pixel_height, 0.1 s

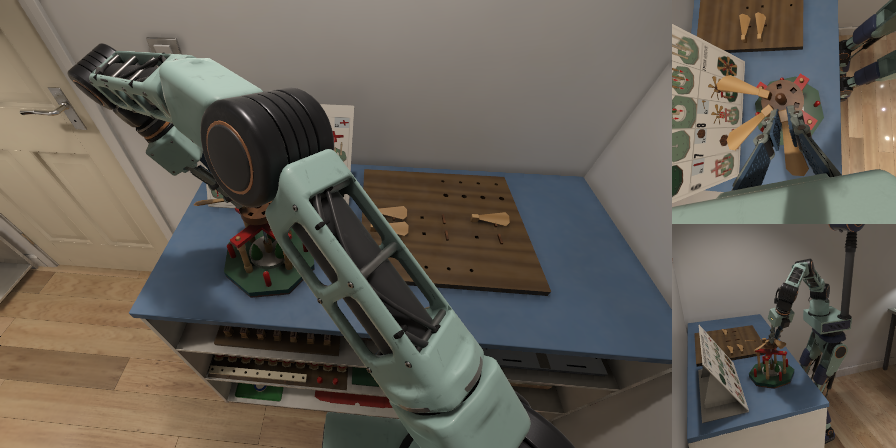R -204 450 484, 46 89 6, 17 -2 -99, 13. Base. Head 5 48. Camera 680, 0 74 67, 100 0 0

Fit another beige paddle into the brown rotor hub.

R235195229500500501487 B500500500 E500500
